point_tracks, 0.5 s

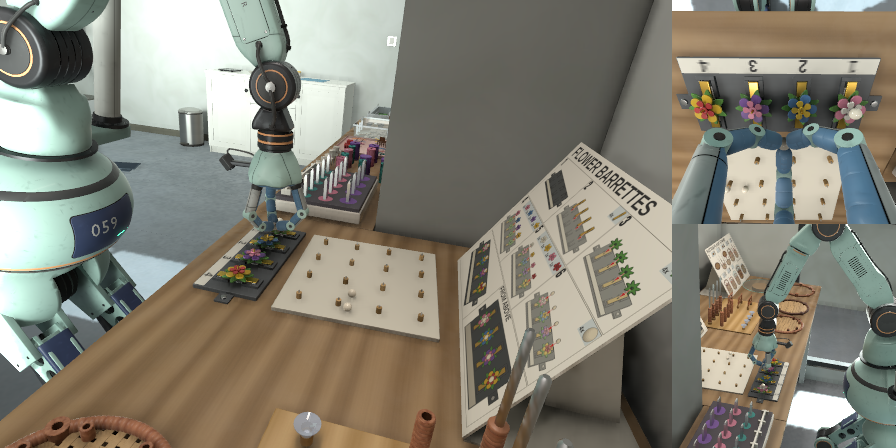R -113 9 746, -7 92 39, 68 -24 69, 7, tips 0 -11 131, 10 6 132, -10 6 131. Base. Camera 383, 8 -91 -41
0: (274.2, 164.3, 0.698)
1: (267.5, 229.9, 0.736)
2: (279.1, 226.2, 0.755)
3: (0.000, -0.011, 0.131)
4: (0.010, 0.006, 0.132)
5: (-0.010, 0.006, 0.131)
base: (0.000, 0.000, 0.000)

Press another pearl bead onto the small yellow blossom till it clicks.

0: (266.4, 168.7, 0.729)
1: (261.6, 230.7, 0.770)
2: (270.0, 228.0, 0.784)
3: (0.000, 0.002, 0.121)
4: (-0.009, -0.005, 0.115)
5: (0.009, -0.004, 0.115)
